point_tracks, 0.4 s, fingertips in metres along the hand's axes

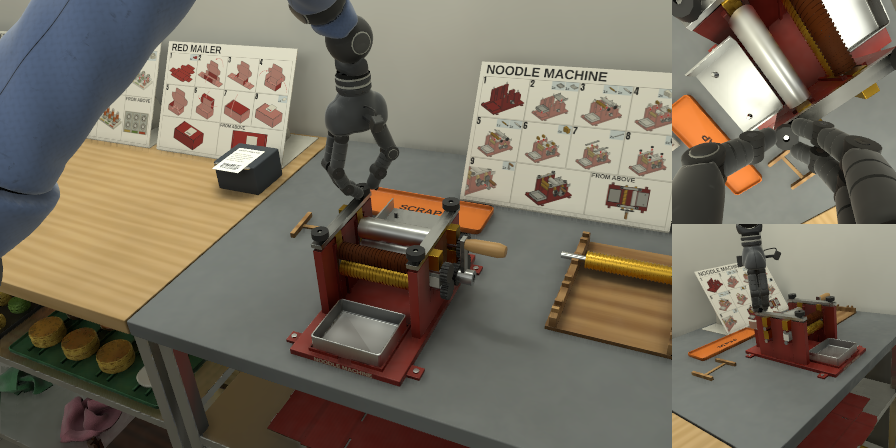R 49 -75 1213, 11 84 53, -92 28 -27, 15, tips 0 -19 175, 15 18 177, -15 19 177. Base. Camera 760, -11 -85 -52
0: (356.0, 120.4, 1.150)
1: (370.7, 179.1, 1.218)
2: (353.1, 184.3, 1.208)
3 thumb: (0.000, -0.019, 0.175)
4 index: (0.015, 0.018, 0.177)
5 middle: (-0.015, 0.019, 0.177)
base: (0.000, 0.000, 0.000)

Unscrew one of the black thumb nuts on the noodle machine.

0: (356.1, 120.2, 1.148)
1: (366.4, 179.7, 1.215)
2: (357.3, 183.5, 1.207)
3 thumb: (0.000, 0.004, 0.164)
4 index: (0.015, 0.000, 0.169)
5 middle: (-0.015, -0.001, 0.169)
